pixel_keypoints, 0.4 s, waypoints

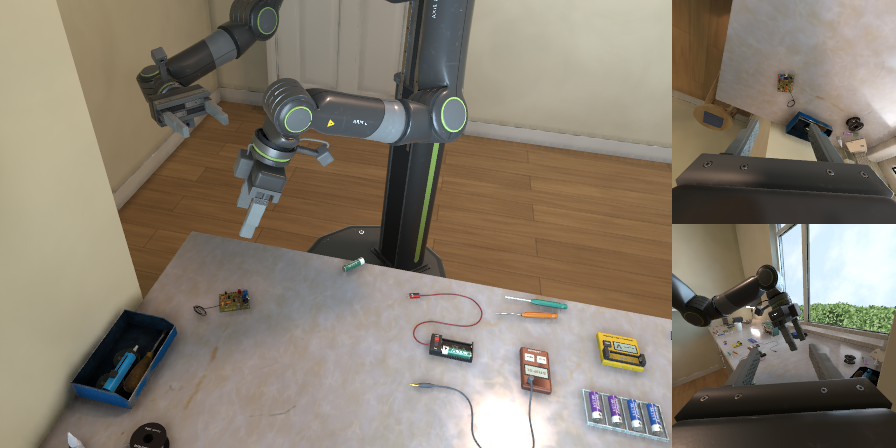R -247 -187 978, 62 50 -60, -78 38 -50, 70. L -152 -15 880, -40 76 52, 20 62 -76, 71. Camera 754, 3 -78 -63

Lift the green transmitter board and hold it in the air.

R348381560 L436475576
